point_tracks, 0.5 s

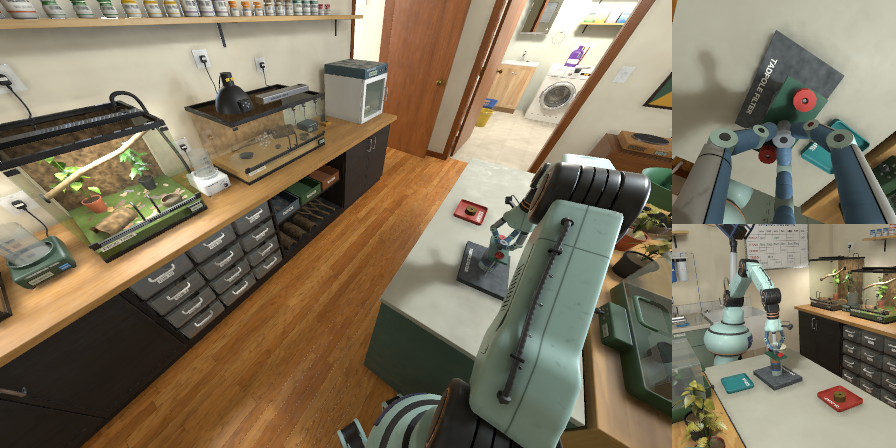R 579 63 774, -1 72 69, 84 38 -39, 18, tips 0 -17 145, 14 8 145, -15 9 146. Base. Camera 739, 0 -73 -69
0: (523.2, 215.3, 0.691)
1: (496.5, 239.0, 0.781)
2: (509.0, 243.6, 0.767)
3: (0.000, -0.017, 0.145)
4: (0.014, 0.008, 0.145)
5: (-0.015, 0.009, 0.146)
base: (0.000, 0.000, 0.000)

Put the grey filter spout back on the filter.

0: (520.2, 219.2, 0.704)
1: (492.3, 241.5, 0.796)
2: (508.3, 247.5, 0.777)
3: (0.000, 0.015, 0.123)
4: (-0.024, -0.014, 0.109)
5: (0.024, -0.014, 0.109)
